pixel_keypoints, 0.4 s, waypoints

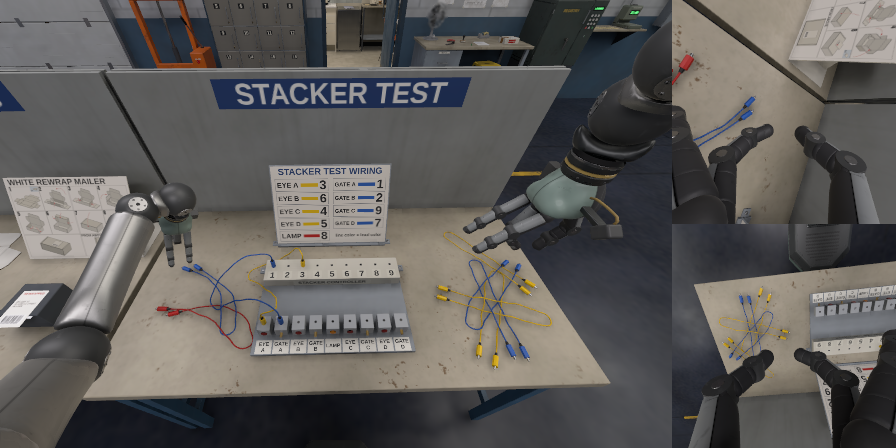R 346 33 468, 0 71 71, -100 0 0, 23, tips 0 -21 145, 23 103 129, 0 19 146, -23 103 129. L -489 18 787, -53 32 79, -30 -94 18, 24, tips 0 22 145, 23 -103 129, 0 -20 147, -23 -102 129. Base. Head 0 45. Camera 792, 0 -70 -71

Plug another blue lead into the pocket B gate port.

R733446499703526499676526499t500500499i500500500m500500500r500500500 L336499547335506546333530532t500500500i500499499m500499500r500500500 B500500500
